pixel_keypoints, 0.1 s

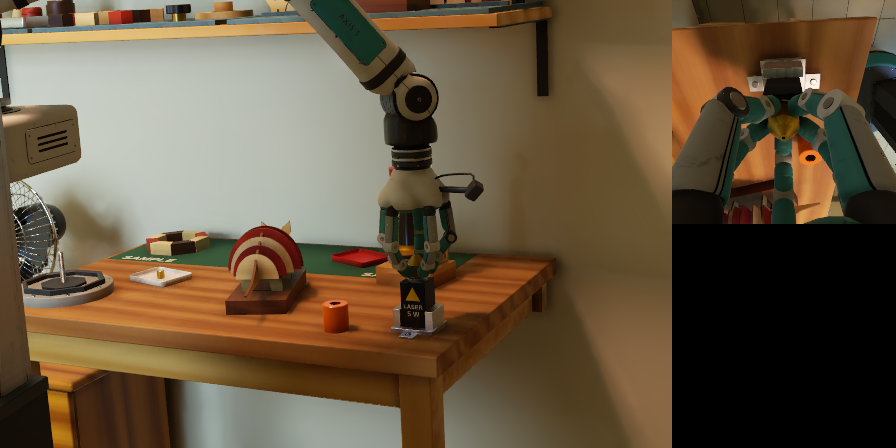R 121 62 1677, 6 98 21, -99 8 -10, 23, tips 0 -19 147, 19 -5 147, 11 16 146, -12 16 146, -19 -7 146. Base. Camera 510, -6 -98 -20

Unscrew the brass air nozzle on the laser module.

R575441500588558499569561500t500511494i487504493m491487491r510489493l511504494 B500500500
